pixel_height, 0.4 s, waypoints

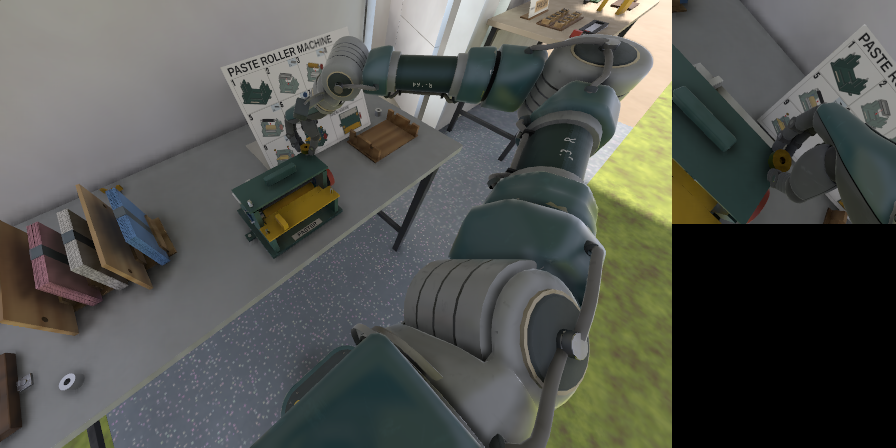R -76 389 482, 1 100 -1, -82 1 57, 19, tips 15 28 124, 24 61 125, 6 62 125, -10 43 56, -22 42 51. Base. Head -39 57. Camera 548, 0 84 55, 100 0 0

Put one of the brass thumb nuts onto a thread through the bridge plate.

R305147159500576499485t501514496i499492497m500491496r500499500l501499501 B500500500
